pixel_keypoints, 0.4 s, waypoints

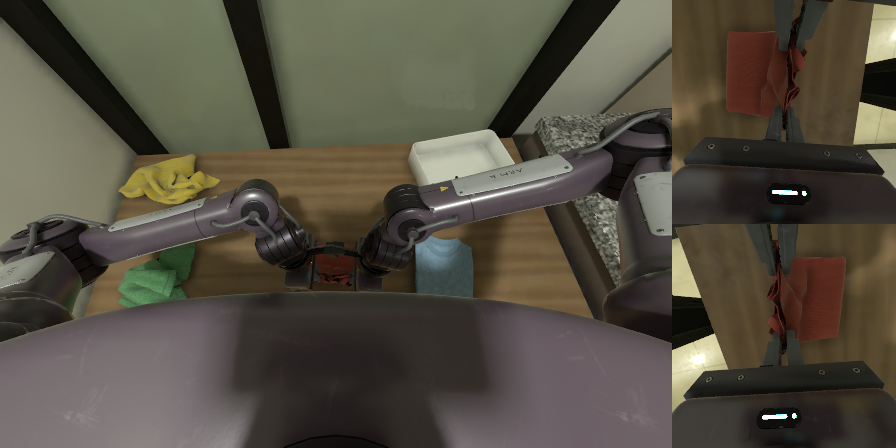R 45 127 644, -22 41 88, 5 -90 43, 7. L -50 121 646, 22 44 87, -5 90 -44, 5. Base. Head 0 64. Camera 723, 0 -43 -90

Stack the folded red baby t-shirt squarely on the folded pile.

R544474303521527333522505342 L455467304476522334478501342 B500500500
